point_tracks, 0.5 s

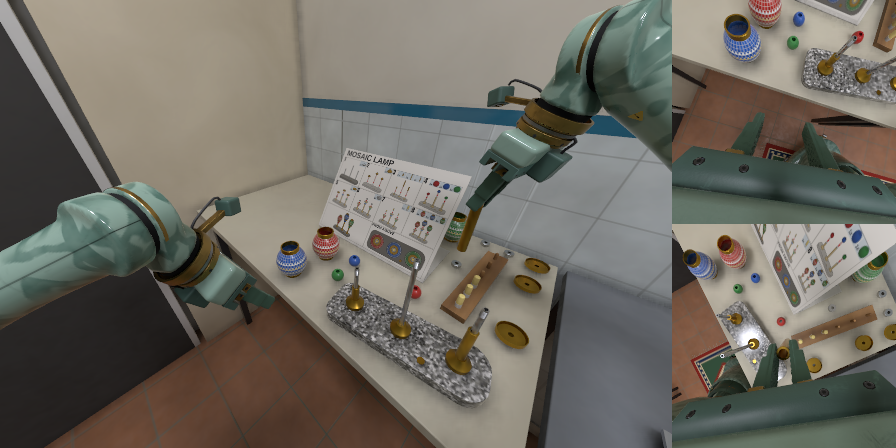R 245 -40 381, -17 64 75, 84 -30 45, 16. L -139 115 383, 31 53 79, 78 33 -53, 54. Base. Head -8 32. Camera 461, 0 -85 -53
0: (539.0, 133.5, 0.291)
1: (472.8, 202.3, 0.373)
2: (484.5, 197.1, 0.389)
10: (198.1, 262.6, 0.288)
11: (267.2, 301.4, 0.363)
12: (241.8, 280.4, 0.402)
base: (0.000, 0.000, 0.000)
head: (-0.139, 0.559)

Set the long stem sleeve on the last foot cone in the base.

0: (529.4, 100.3, 0.215)
1: (450.4, 196.7, 0.295)
2: (457.1, 192.5, 0.306)
10: (197.9, 262.7, 0.288)
11: (267.1, 301.4, 0.363)
12: (241.7, 280.4, 0.402)
